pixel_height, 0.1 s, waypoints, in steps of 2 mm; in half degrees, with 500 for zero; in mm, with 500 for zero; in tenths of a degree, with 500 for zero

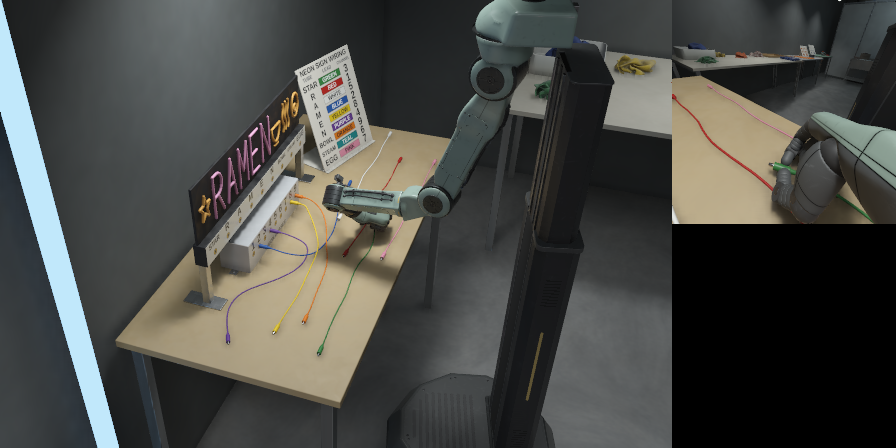R 129 1442 1997, 3 87 49, 100 -4 1, 0, tips 22 42 128, 25 66 131, 9 53 77, -14 50 68. Base. Camera 2305, 0 59 81, 100 0 0

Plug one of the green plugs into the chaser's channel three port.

R369218443499490501501t501504499i501496498m500500501r500502500 B500500500
